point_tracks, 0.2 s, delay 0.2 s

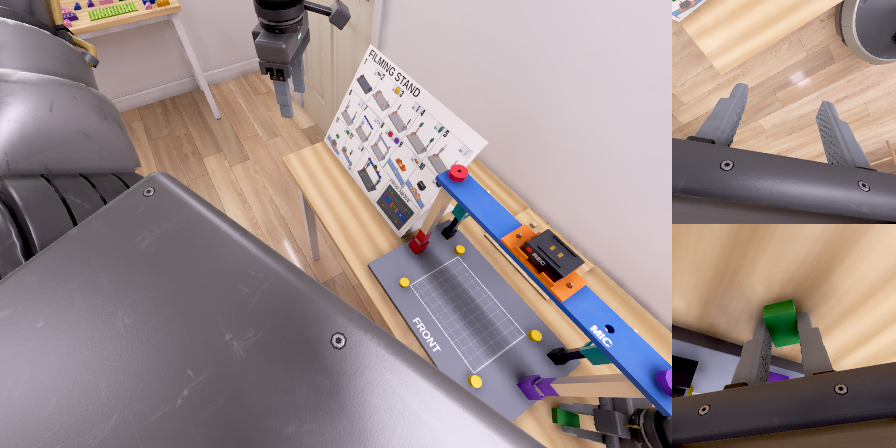R 437 364 523, -25 44 87, -28 82 -49, 25. L -78 -231 513, 0 51 86, -23 84 -50, 64. Base. Camera 636, 0 -51 -86
0: (647.5, 431.9, 0.419)
1: (568.1, 404.8, 0.534)
2: (571.1, 432.8, 0.512)
10: (281.3, 23.0, 0.410)
11: (284.8, 111.4, 0.492)
12: (298.8, 83.1, 0.534)
base: (0.000, 0.000, 0.000)

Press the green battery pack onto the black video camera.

0: (662.6, 432.6, 0.401)
1: (578.0, 411.8, 0.510)
2: (579.4, 424.7, 0.500)
10: (281.2, 22.9, 0.410)
11: (284.8, 111.4, 0.492)
12: (298.7, 83.0, 0.534)
